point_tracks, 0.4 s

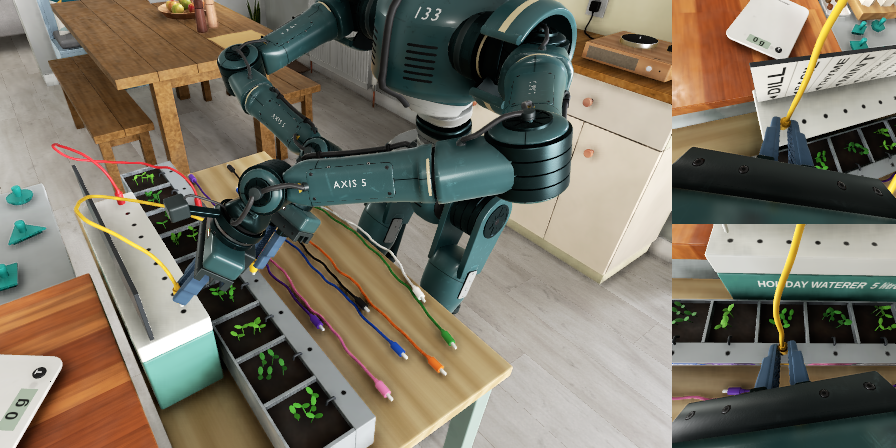R -138 60 830, -55 81 18, -69 -57 45, 12. L -214 94 669, -63 67 39, -16 -60 78, 12. Base. Camera 673, 0 -79 -61
0: (293.2, 200.9, 0.809)
1: (262.0, 262.8, 0.823)
2: (250.7, 251.7, 0.837)
10: (229.6, 232.9, 0.622)
11: (184.3, 281.4, 0.681)
12: (182.1, 297.5, 0.656)
base: (0.000, 0.000, 0.000)

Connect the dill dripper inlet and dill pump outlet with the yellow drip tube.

0: (290.4, 203.2, 0.820)
1: (260.8, 264.8, 0.831)
2: (253.9, 258.8, 0.841)
10: (230.6, 240.9, 0.630)
11: (185.3, 291.1, 0.684)
12: (184.0, 301.3, 0.669)
